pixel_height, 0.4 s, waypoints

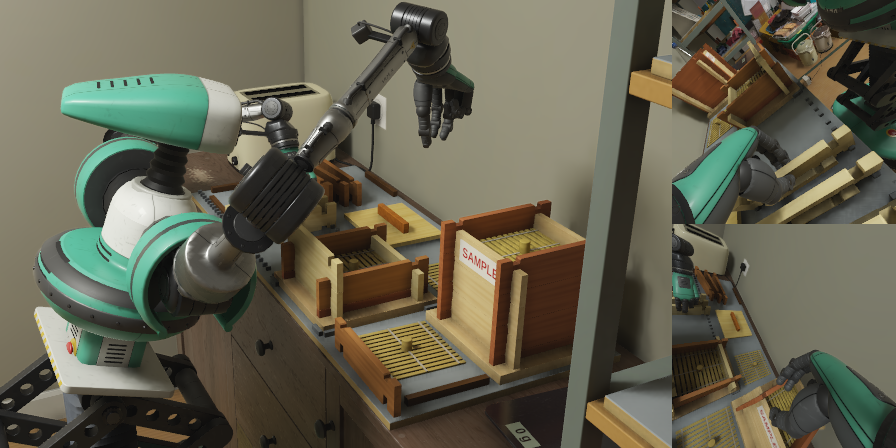R 152 463 1372, -1 100 0, 49 0 87, 31, tips 15 24 124, 24 70 125, 6 69 125, -10 40 66, -21 39 59. L -103 778 1781, -4 100 8, -42 -9 90, 8, tips 15 -36 124, 21 -59 125, 5 -59 125, -10 -40 66, -22 -39 59. Base. Camera 842, 0 41 91, 100 0 0

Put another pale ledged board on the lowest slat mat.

R432133379500500500501t500500500i500500500m500500500r500500499l500500500 L287204085500500500492t502487496i500506498m500507497r500500500l501499500 B500500500
